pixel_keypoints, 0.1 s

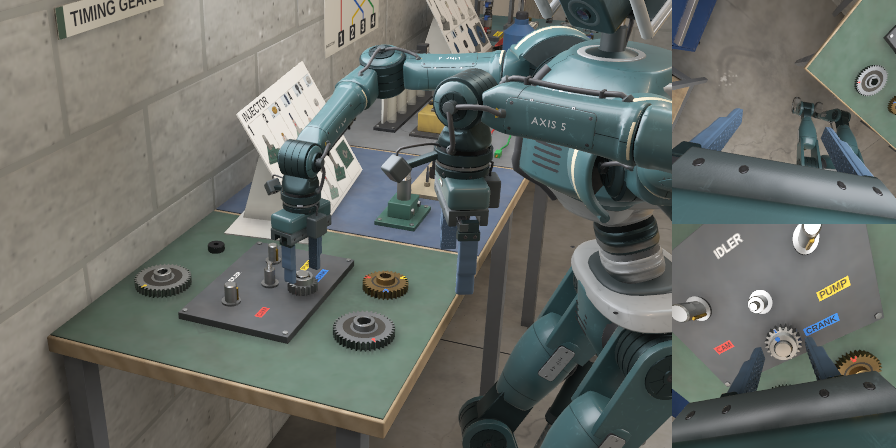R -60 80 1554, 0 91 42, 61 -33 72, 57. L 150 46 1086, 0 91 42, -4 -42 90, 110. Base. Camera 789, 0 -91 -42

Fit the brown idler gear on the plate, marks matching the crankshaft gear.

R472463498459567499488544497 L624420500
